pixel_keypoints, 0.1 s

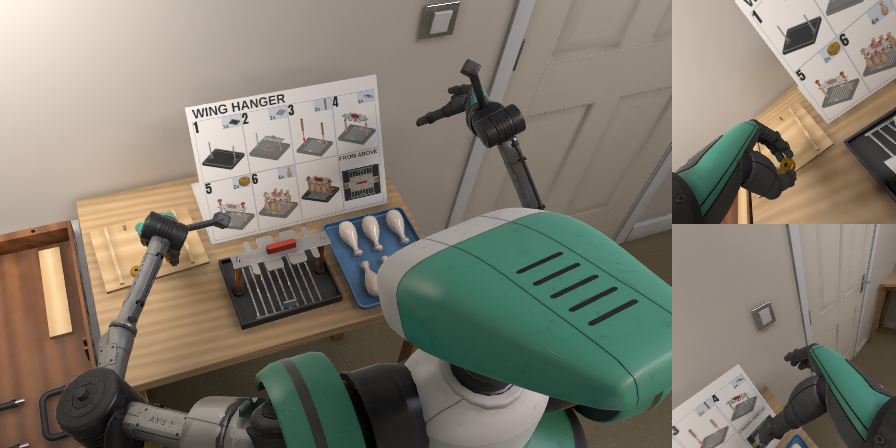R 199 -226 1305, -65 3 76, 61 -56 55, 96, tips 15 -12 123, 21 106 124, 4 106 125, -13 107 122, -28 104 102. L -325 59 1339, -8 64 76, 36 73 -58, 17, tips 15 -30 124, 24 -60 126, 6 -62 125, -10 -43 56, -22 -42 51. Base. Camera 1166, 8 -65 -76

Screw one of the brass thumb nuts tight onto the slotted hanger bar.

R652308500i500500500r500500500 L352473477359541481356529475t501490498i499505498m500505498r500501500l501501500 B500500500
